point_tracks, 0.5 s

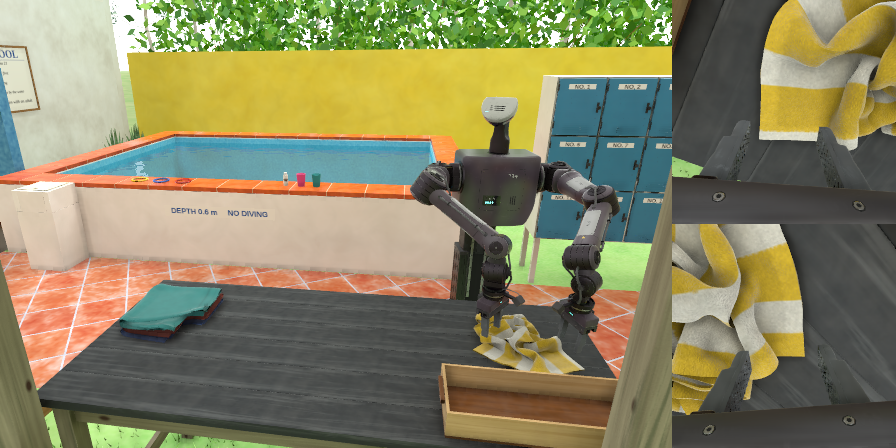R 494 332 1433, 7 92 39, -76 31 -58, 58. L 708 356 1362, -1 91 42, -27 -40 87, 58. Base. Camera 898, -1 -94 -34
0: (492.4, 295.0, 1.386)
1: (496.8, 321.9, 1.455)
2: (483.1, 332.6, 1.410)
10: (578.1, 307.5, 1.312)
11: (559.6, 332.5, 1.396)
12: (578.2, 348.8, 1.328)
base: (0.000, 0.000, 0.000)

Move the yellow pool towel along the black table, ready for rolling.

0: (492.6, 295.2, 1.385)
1: (496.3, 322.6, 1.452)
2: (484.0, 332.3, 1.412)
10: (578.1, 307.5, 1.313)
11: (560.6, 333.4, 1.393)
12: (577.3, 347.9, 1.332)
